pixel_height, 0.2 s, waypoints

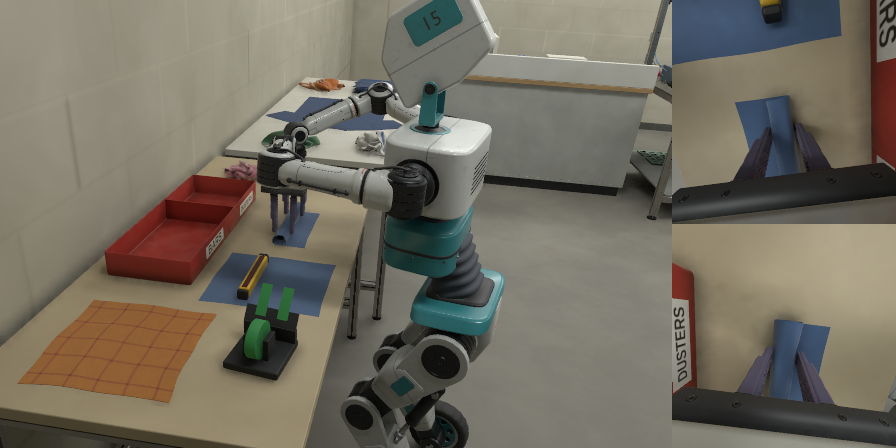R -99 742 1702, 0 100 0, 99 0 -17, 42. L -122 742 1564, 0 100 0, -99 0 17, 42. Base. Camera 770, 2 42 91, 100 -5 0

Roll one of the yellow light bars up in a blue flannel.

R293209028500500500498 L283227028500500500499 B500500500
